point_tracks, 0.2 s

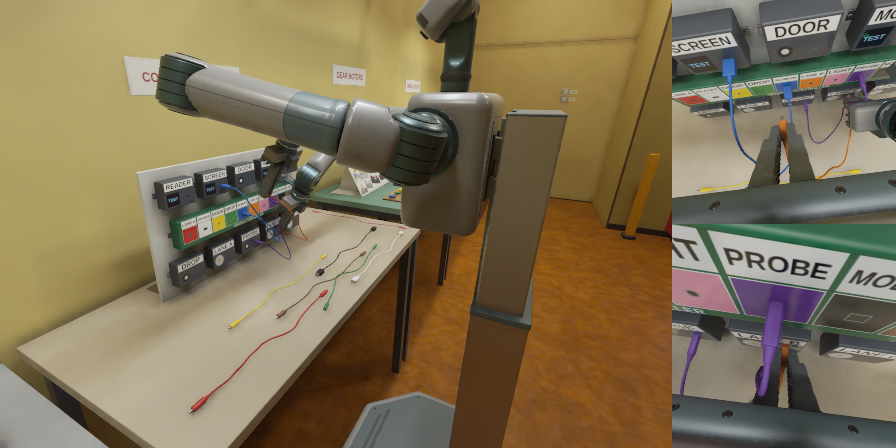R -214 19 1347, -45 72 53, 48 -30 83, 10. L -217 -98 1074, -44 73 52, 47 -30 83, 10. Base. Camera 564, 1 -94 -35
0: (292.0, 204.9, 1.284)
1: (277.7, 229.1, 1.335)
2: (282.4, 226.7, 1.360)
10: (279.0, 159.7, 1.011)
11: (268.2, 190.4, 1.087)
12: (262.0, 192.6, 1.062)
base: (0.000, 0.000, 0.000)

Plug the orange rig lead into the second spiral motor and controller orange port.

0: (292.1, 204.8, 1.284)
1: (276.6, 229.6, 1.329)
2: (283.5, 226.1, 1.366)
10: (279.0, 159.6, 1.012)
11: (267.2, 190.8, 1.082)
12: (263.1, 192.2, 1.066)
